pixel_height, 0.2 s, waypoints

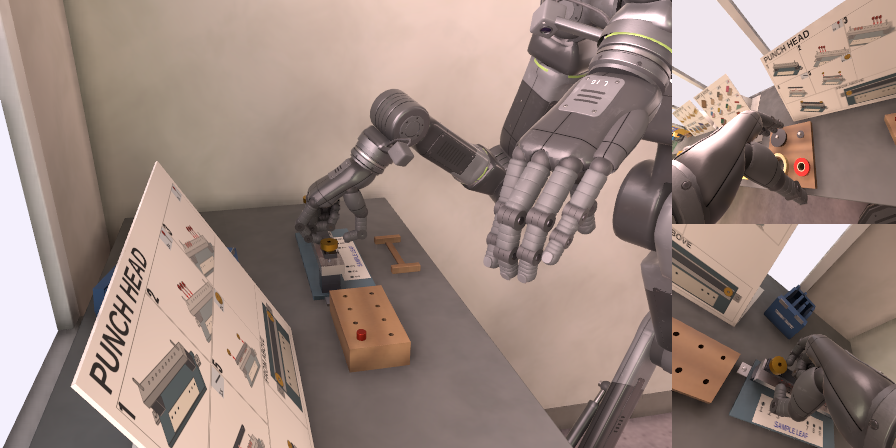R -9 385 813, 0 100 0, -99 0 -11, 18, tips 17 25 106, 17 71 108, 7 44 74, -10 40 66, -21 39 59. L 176 204 438, 0 100 0, 82 0 58, 96, tips 15 12 123, 21 -106 124, 4 -106 125, -13 -107 122, -28 -104 102. Base. Camera 462, -1 40 92, 100 1 0

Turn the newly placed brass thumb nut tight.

R317244078500497500499t500500500i500498500m500500499r500501500l499500500 L546236259 B500500500
